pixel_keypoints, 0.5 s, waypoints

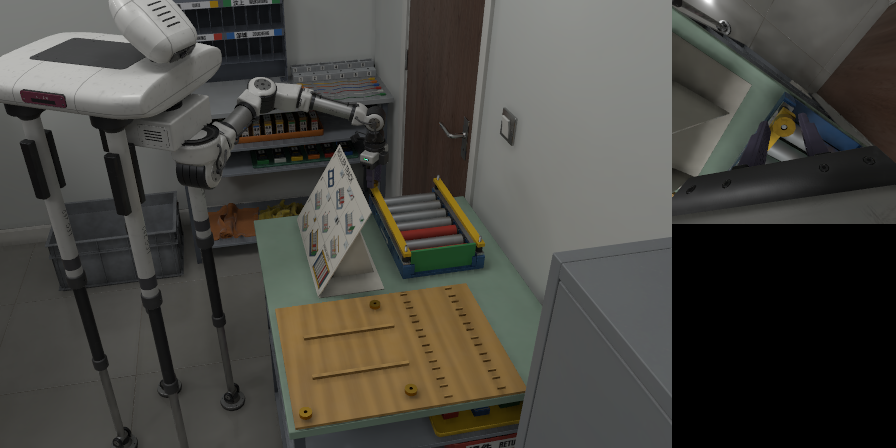R 126 -142 2173, 2 84 54, 50 -47 72, 40. Base. Camera 1169, -2 -84 -54

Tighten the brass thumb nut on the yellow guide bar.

R537387500533439504540431497 B500500500
